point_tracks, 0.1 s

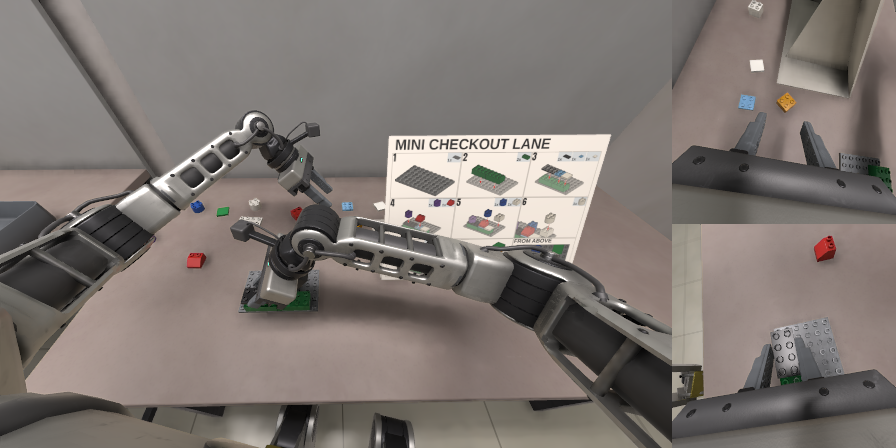R -149 130 435, -59 57 58, -2 -72 69, 31. L -23 -68 554, 65 54 54, -2 72 -70, 48. Base. Camera 456, 0 -70 -72
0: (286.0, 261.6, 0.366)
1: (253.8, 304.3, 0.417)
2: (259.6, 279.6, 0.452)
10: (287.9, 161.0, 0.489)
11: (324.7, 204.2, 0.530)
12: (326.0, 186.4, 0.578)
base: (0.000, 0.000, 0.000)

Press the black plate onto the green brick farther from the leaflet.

0: (286.2, 262.3, 0.367)
1: (254.8, 302.1, 0.422)
2: (259.4, 282.3, 0.450)
10: (287.9, 161.0, 0.489)
11: (324.7, 204.2, 0.530)
12: (326.0, 186.4, 0.577)
